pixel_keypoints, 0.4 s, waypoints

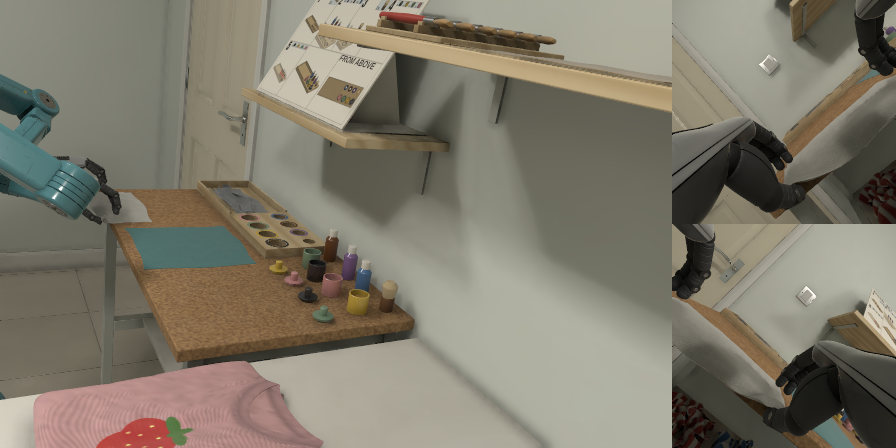R -575 -26 1539, 41 73 55, 78 -59 20, 31, tips 15 24 125, 21 70 125, 4 70 126. L -665 -93 1694, 42 72 55, -77 60 -20, 32, tips 15 -23 125, 21 -70 126, 4 -70 126. Base. Camera 563, 15 -94 -32

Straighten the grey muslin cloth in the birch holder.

R240421495254490491276473495t500500500i500500500m500500500 L231390500243455496264439499t500500500i500500500m500501500
